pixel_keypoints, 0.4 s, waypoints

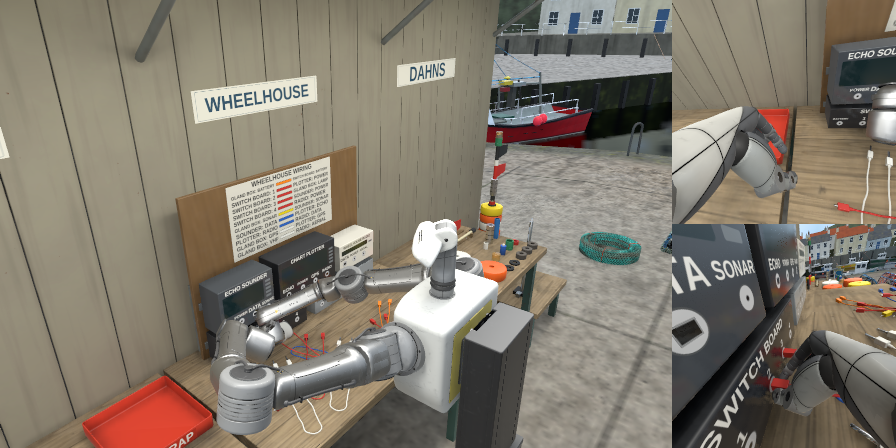R -251 448 1872, -46 51 72, 70 -29 65, 4, tips 16 37 133, 17 66 135, 7 48 68, -11 46 60. L -270 426 1388, 15 68 72, 96 8 -27, 18, tips 15 -27 134, 16 -76 136, 7 -47 80, -11 -43 71. Base. Camera 1168, -3 -92 -38

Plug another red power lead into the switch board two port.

R449648496434667494441661498t498490500i499510500m500500502r500499505 L396684499413715500404712498t500500500i500500500m500500500r500500500
